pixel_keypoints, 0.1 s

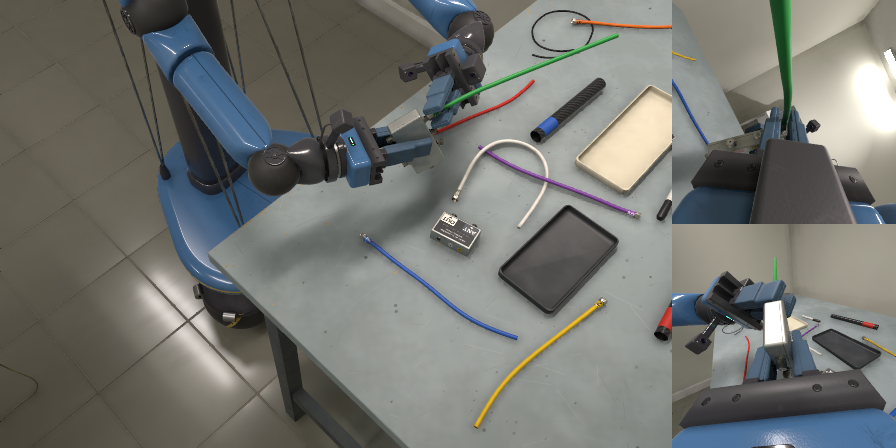R 124 -126 1000, 95 -22 22, 31 76 -57, 24. L 147 -160 961, -34 69 -64, -52 -70 -48, 14. Base. Camera 932, -1 -56 -83

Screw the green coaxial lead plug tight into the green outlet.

R506396500578365493583379506 L619266500593314497606351503 B500500500
